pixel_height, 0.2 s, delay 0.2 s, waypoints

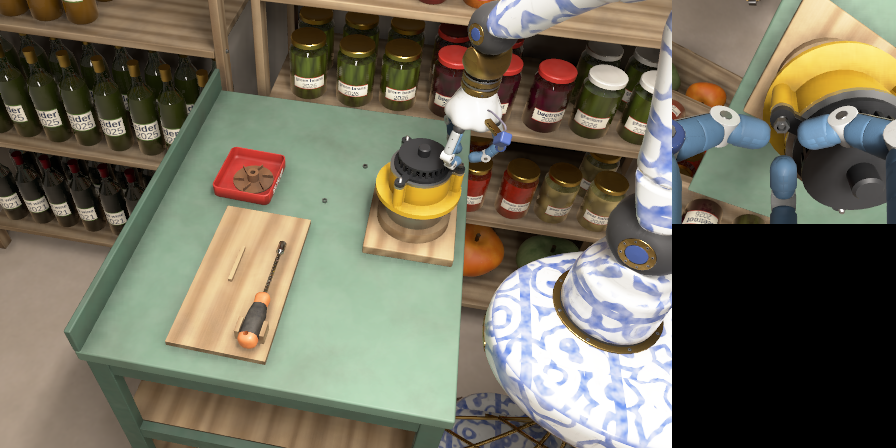R 241 695 803, -1 100 1, -98 -1 18, 21, tips 0 -19 133, 16 9 133, -16 9 133. Base. Camera 879, 2 73 68, 100 -3 0

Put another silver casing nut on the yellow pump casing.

R401127222499487500499i499499500m500500499 B500500500
